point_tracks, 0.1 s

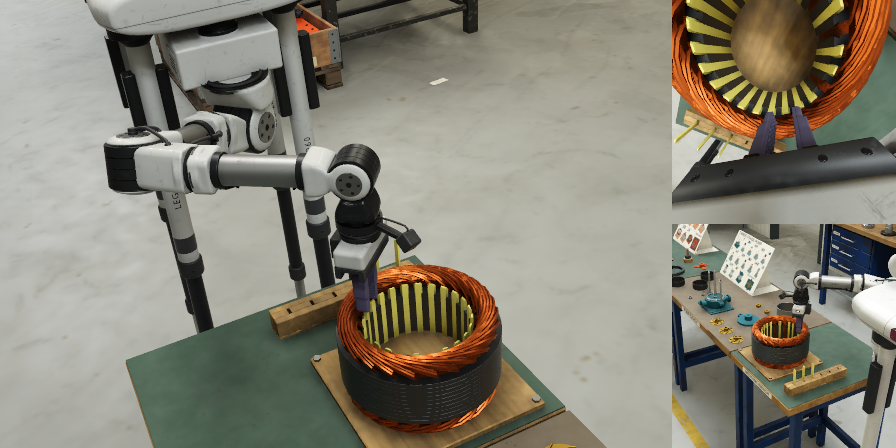R 48 114 1214, 10 84 54, -37 53 -76, 24. Base. Camera 1725, -11 -83 -54
0: (359.4, 232.5, 1.149)
1: (370.5, 287.9, 1.231)
2: (361.1, 304.9, 1.197)
base: (0.000, 0.000, 0.000)

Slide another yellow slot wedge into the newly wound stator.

0: (354.8, 212.1, 1.165)
1: (364.9, 267.9, 1.247)
2: (358.0, 284.5, 1.212)
